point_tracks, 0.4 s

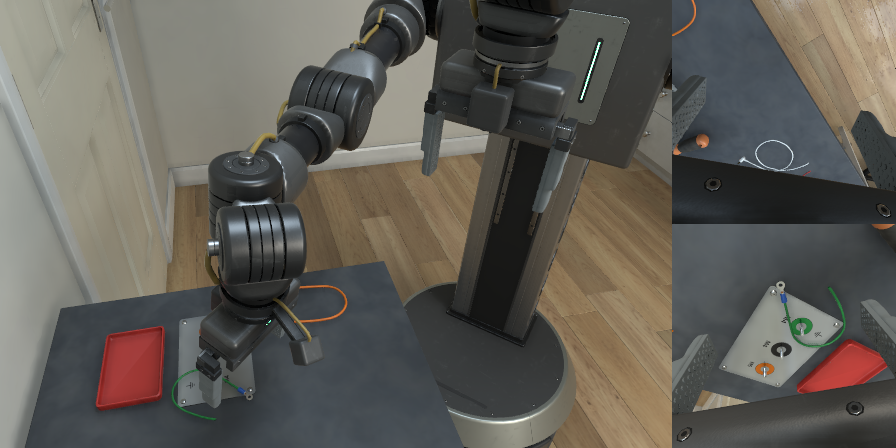R -107 162 622, -18 70 70, -54 52 -66, 108. L 154 -47 540, -1 78 62, 84 34 -42, 110. Camera 603, 1 -78 -62
0: (252.4, 298.9, 0.539)
1: (278.2, 323.7, 0.664)
2: (207.7, 398.0, 0.580)
10: (507.4, 66.4, 0.465)
11: (546.0, 198.3, 0.513)
12: (425.6, 160.1, 0.567)

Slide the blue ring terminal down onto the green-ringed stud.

0: (245.2, 310.9, 0.561)
1: (256.9, 348.5, 0.667)
2: (221.0, 385.8, 0.623)
10: (506.9, 66.4, 0.465)
11: (545.5, 198.2, 0.513)
12: (425.2, 160.1, 0.567)
